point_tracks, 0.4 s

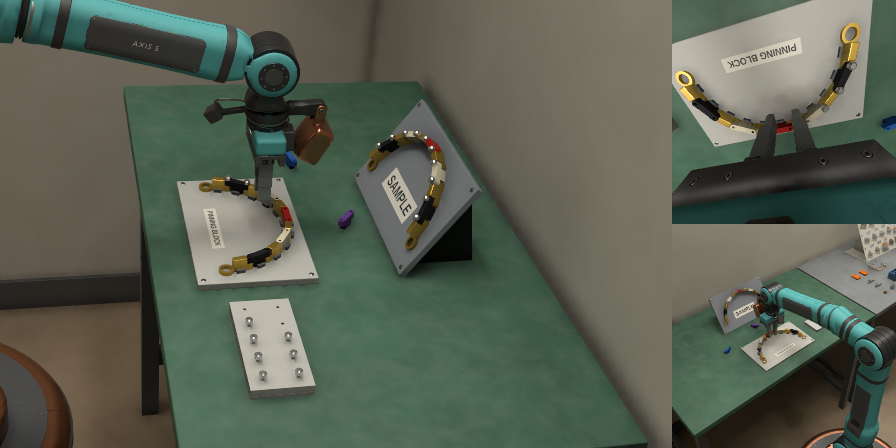R -121 -58 1844, -9 84 54, -21 -55 81, 23. Camera 1027, 9 -84 -54
0: (265.4, 123.1, 1.779)
1: (263.6, 194.3, 1.827)
2: (259.5, 180.8, 1.862)

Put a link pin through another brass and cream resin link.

0: (260.5, 158.1, 1.682)
1: (258.8, 232.5, 1.729)
2: (254.4, 217.7, 1.763)
